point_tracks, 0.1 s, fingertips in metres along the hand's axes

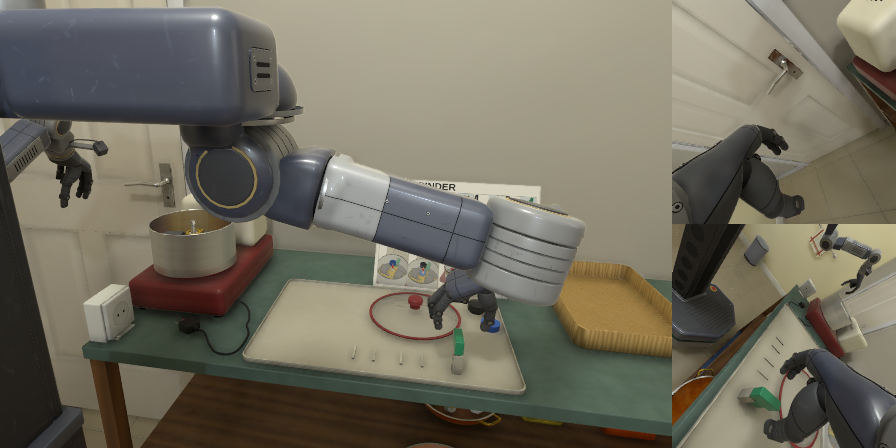R 233 183 812, 3 83 56, -98 -8 17, 67, tips 15 6 124, 24 88 126, 6 88 126, -10 40 66, -21 39 59. L -660 -67 1101, -29 91 31, 3 33 -94, 67, tips 15 -6 125, 24 -88 126, 7 -88 126, -10 -40 66, -21 -39 60. Base. Camera 542, 1 -95 -32
0: (469.9, 272.2, 0.745)
1: (485.1, 324.4, 0.805)
2: (436.6, 319.0, 0.820)
3 thumb: (0.015, 0.006, 0.124)
4 index: (0.024, 0.088, 0.126)
5 middle: (0.006, 0.088, 0.126)
6 ring: (-0.010, 0.040, 0.066)
7 little: (-0.021, 0.039, 0.059)
10: (77.9, 150.9, 1.065)
11: (63.2, 201.5, 1.060)
12: (81.7, 192.0, 1.142)
13 thumb: (0.015, -0.006, 0.125)
14 index: (0.024, -0.088, 0.126)
15 middle: (0.007, -0.088, 0.126)
16 ring: (-0.010, -0.040, 0.066)
17 little: (-0.021, -0.039, 0.060)
base: (0.000, 0.000, 0.000)

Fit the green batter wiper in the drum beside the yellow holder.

0: (471.4, 272.8, 0.745)
1: (486.4, 324.9, 0.805)
2: (437.7, 319.6, 0.819)
5 middle: (0.006, 0.089, 0.126)
10: (77.9, 151.0, 1.065)
11: (63.1, 201.6, 1.060)
12: (81.7, 192.1, 1.143)
13 thumb: (0.015, -0.005, 0.125)
14 index: (0.024, -0.087, 0.126)
17 little: (-0.022, -0.039, 0.059)
